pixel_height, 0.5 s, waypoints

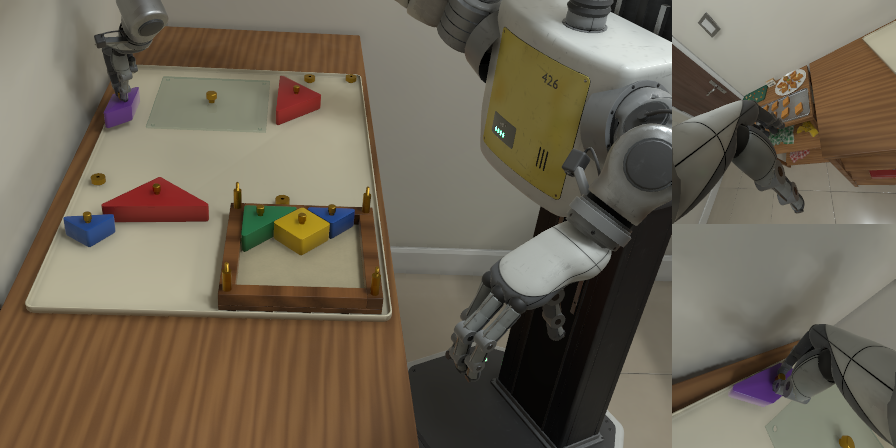R -400 740 1507, 0 100 0, -57 0 82, 1, tips 17 38 134, 18 63 136, 7 48 68, -11 46 60. L 219 576 630, 0 100 0, 90 0 43, 104, tips 9 10 133, 25 -112 135, 6 -113 135, -11 -113 131. Base. Camera 810, 3 57 82, 100 -6 0

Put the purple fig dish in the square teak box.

R122075115500500500499t502513496i502487495m500500500r500500500 L506338234 B500500500
